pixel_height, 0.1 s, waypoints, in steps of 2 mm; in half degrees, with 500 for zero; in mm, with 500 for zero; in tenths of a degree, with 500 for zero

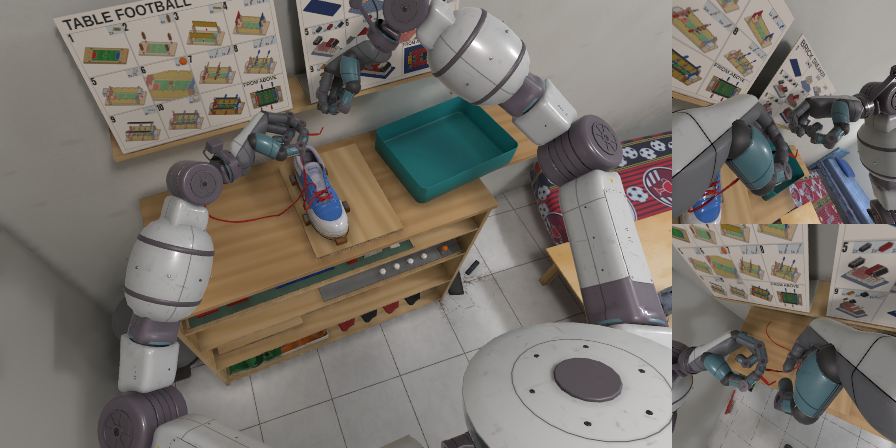R -12 612 666, -30 64 -71, -47 54 69, 2, tips 24 42 133, 27 75 135, 9 54 93. L -58 642 634, 97 21 12, 12 0 -99, 0, tips 24 -49 133, 28 -64 135, 9 -56 79. Base. Camera 1826, 0 84 54, 100 0 0

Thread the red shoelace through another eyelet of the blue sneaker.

R329117603477502508501t500500500i500500500m500500500 L307136592500500500501t503484490i503517488m500500500 B500500500
